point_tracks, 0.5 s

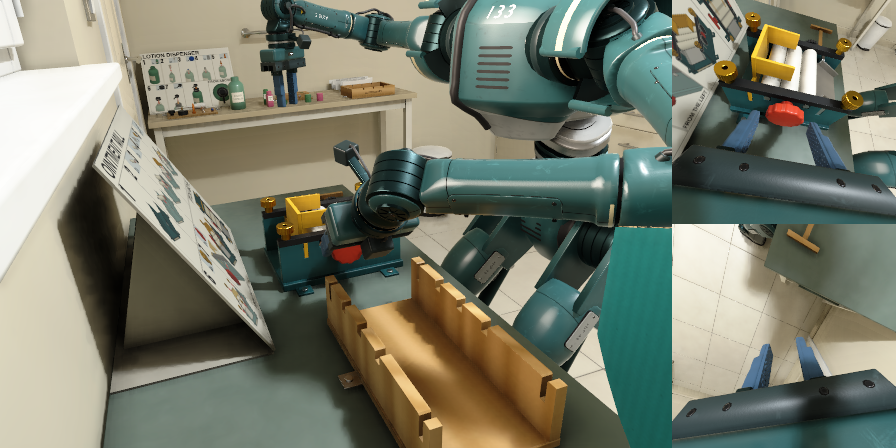R -117 -298 1211, 7 93 37, -56 34 -75, 34. L 23 27 723, -21 33 92, 95 -17 28, 66. Base. Camera 384, -6 -92 -38
0: (281.0, 47.1, 1.166)
1: (293.3, 97.8, 1.231)
2: (279.2, 101.3, 1.190)
10: (374.4, 213.3, 0.613)
11: (378.3, 236.8, 0.735)
12: (322.3, 247.5, 0.711)
base: (0.000, 0.000, 0.000)

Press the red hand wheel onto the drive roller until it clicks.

10: (392.5, 176.7, 0.543)
11: (393.6, 209.3, 0.666)
12: (332.1, 220.2, 0.642)
